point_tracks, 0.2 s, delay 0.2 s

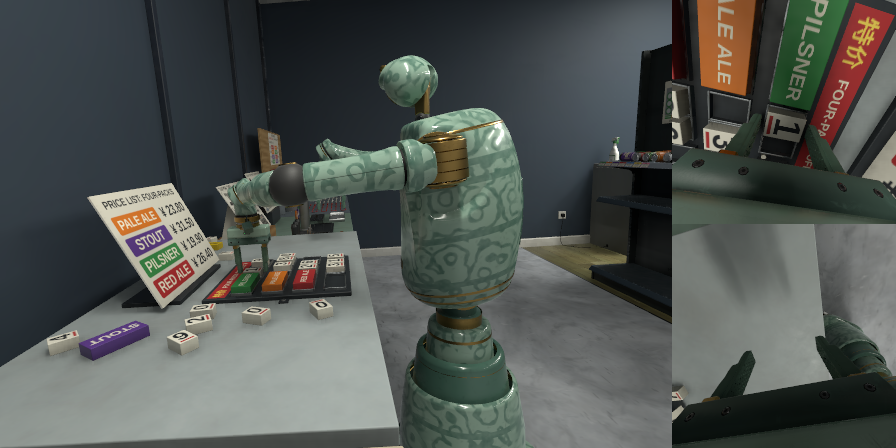R -18 -70 1453, 7 98 18, 100 -7 -2, 85. L -236 125 1069, 7 98 19, -100 7 1, 62. Base. Camera 1188, -7 -98 -18
0: (328.2, 173.7, 1.432)
1: (316.9, 205.8, 1.454)
2: (343.9, 204.0, 1.452)
10: (247.2, 225.6, 1.046)
11: (237.7, 267.8, 1.069)
12: (266.3, 265.9, 1.068)
base: (0.000, 0.000, 0.000)

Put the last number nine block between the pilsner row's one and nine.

10: (241.5, 216.1, 1.011)
11: (231.0, 259.7, 1.037)
12: (262.2, 258.1, 1.030)
